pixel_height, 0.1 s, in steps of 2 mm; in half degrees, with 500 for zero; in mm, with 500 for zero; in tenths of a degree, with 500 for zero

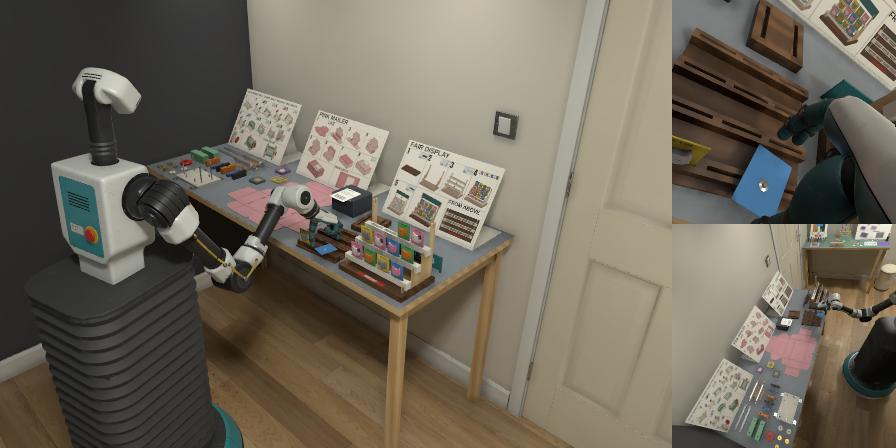R -41 932 1650, 2 100 2, 81 -2 59, 77, tips 15 2 125, 24 91 126, 6 96 125, -10 40 66, -22 39 60. Base. Camera 1798, 0 47 88, 100 0 0

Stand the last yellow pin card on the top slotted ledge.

R315230442503489501485t500509499i500491499m500488500r500500500l500500500 B500500500
